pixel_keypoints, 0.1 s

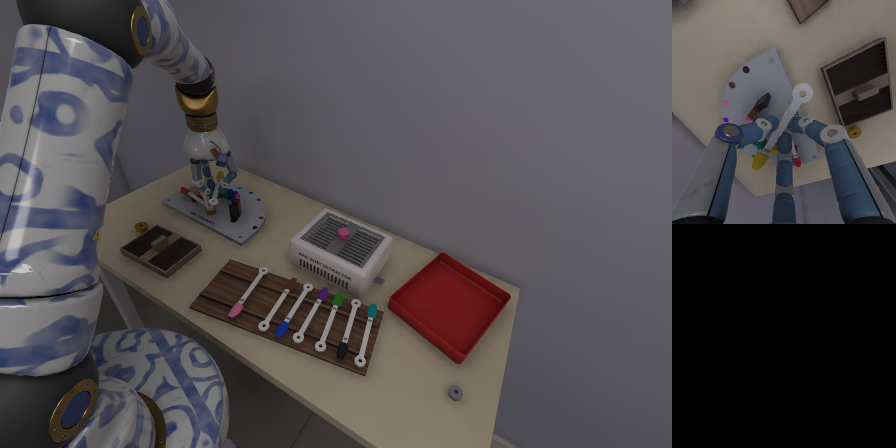R -282 -83 772, -8 77 63, -99 0 -13, 11, tips 0 -15 147, 11 6 146, -11 7 146. Base. Camera 1323, 9 -77 -64

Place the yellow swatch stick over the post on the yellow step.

R363358549376428545367428545t500505498i499497499m501497499 B500500500
